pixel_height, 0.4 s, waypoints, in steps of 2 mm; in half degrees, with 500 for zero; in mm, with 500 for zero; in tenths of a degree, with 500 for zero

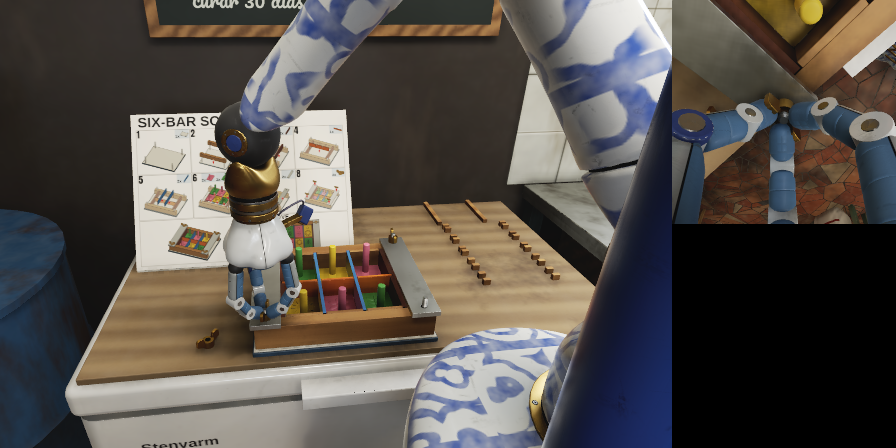R -100 394 499, 0 100 1, 36 1 -93, 7, tips 0 -14 145, 10 7 144, -8 3 142. Base. Camera 1336, 0 46 89, 100 -1 0

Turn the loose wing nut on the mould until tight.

R263307470499605501493t500513493i485490490m513494492 B500500500
